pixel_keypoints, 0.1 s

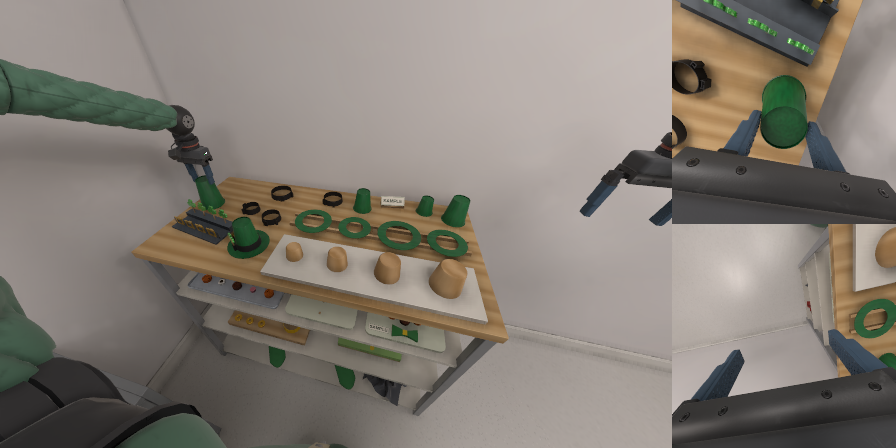R 584 -21 455, 0 77 64, -97 -16 19, 110. L -498 -167 841, 0 77 64, -97 -15 19, 57. Base. Head 14 39. Camera 519, 0 -77 -64

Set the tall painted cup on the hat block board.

R841399500824491500746477500 L353383494360429494374432496 B500500500 E501500
